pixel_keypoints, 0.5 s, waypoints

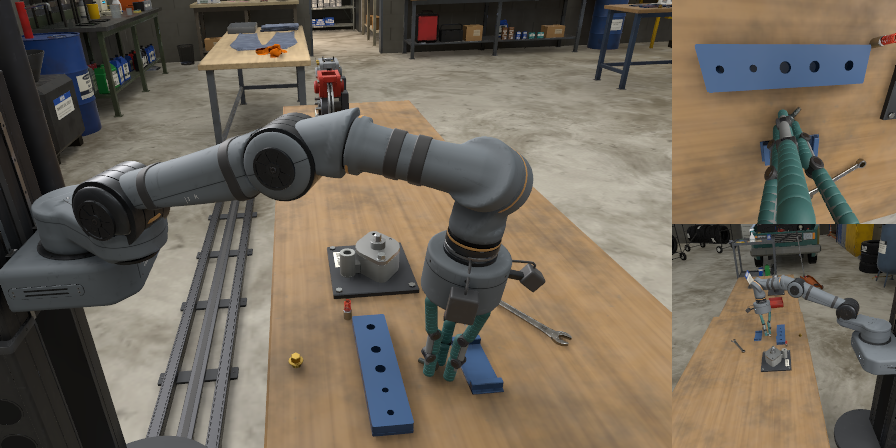R 147 198 715, -7 84 54, -72 -42 56, 17. Base. Camera 525, -3 -89 -46

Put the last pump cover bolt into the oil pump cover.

R606527500610646487591632486 B500500500
